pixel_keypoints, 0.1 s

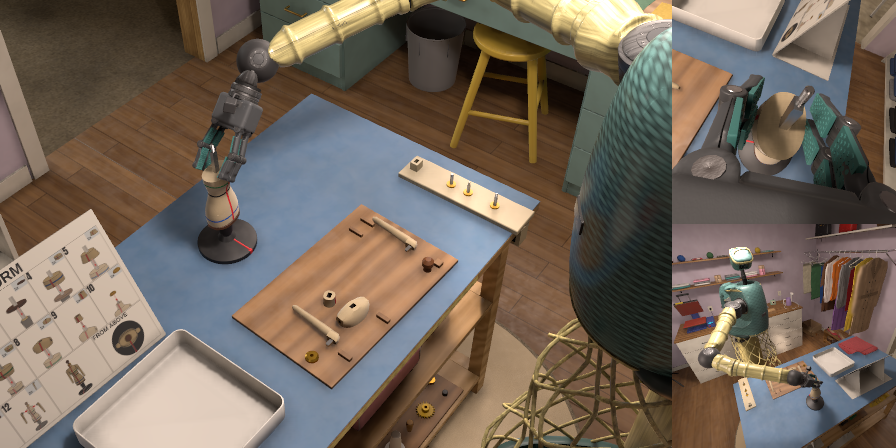R -243 -115 1744, -37 93 4, -85 -36 40, 51. Base. Camera 1400, -2 -69 -72

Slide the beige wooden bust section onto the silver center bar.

R402333500397426499363404502 B500500500
